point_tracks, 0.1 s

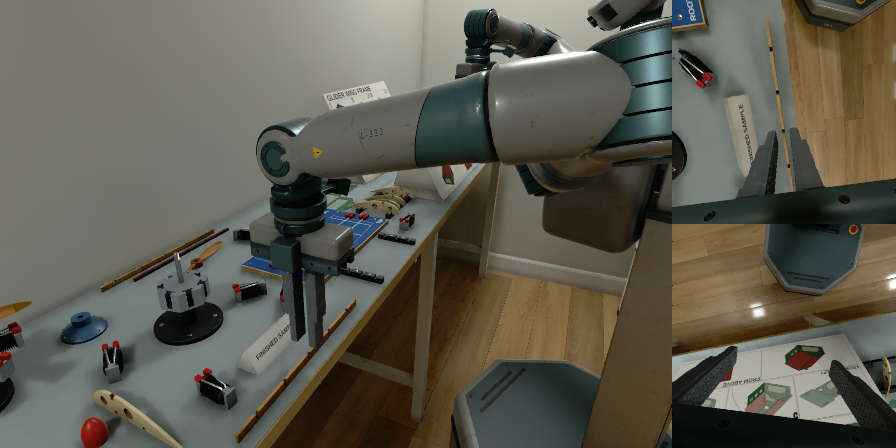R 383 -281 1228, 3 92 40, -75 28 -60, 128. L -41 152 608, 3 92 40, 88 17 -44, 18. Base. Camera 433, -2 -92 -40
0: (474.6, 79.2, 1.180)
1: (484.6, 120.0, 1.273)
2: (455.0, 127.6, 1.184)
10: (301.0, 255.9, 0.560)
11: (317.6, 335.5, 0.600)
12: (294.6, 328.0, 0.616)
base: (0.000, 0.000, 0.000)

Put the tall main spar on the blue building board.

0: (474.7, 79.3, 1.180)
1: (484.6, 120.0, 1.272)
2: (455.1, 127.7, 1.184)
10: (301.4, 259.5, 0.562)
11: (317.9, 338.6, 0.601)
12: (295.0, 331.0, 0.618)
